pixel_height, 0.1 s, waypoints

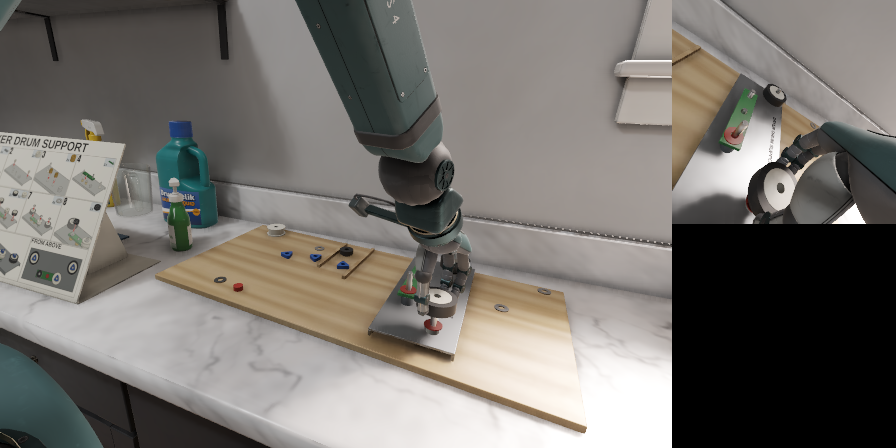R 159 277 464, 0 100 0, 74 0 67, 52, tips 15 12 124, 24 79 125, 6 79 125. Base. Camera 362, 1 34 94, 100 -3 0

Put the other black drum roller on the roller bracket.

R435306069500498500486t500510499i499495500m500495499 B500500500
